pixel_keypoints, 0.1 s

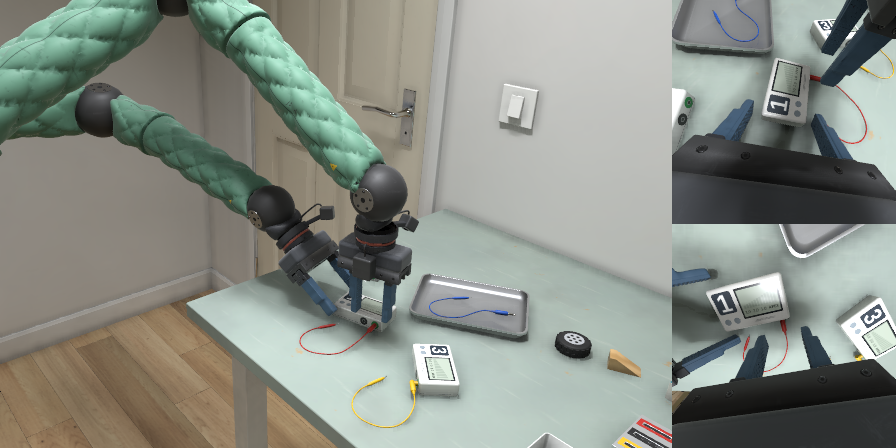R 59 142 1003, -3 91 41, 86 23 -46, 47. L 11 132 1092, 63 77 -9, -52 33 -79, 81. Camera 592, 3 -91 -41

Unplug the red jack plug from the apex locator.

R538529499523620494545631505 L464533499492627500520591500
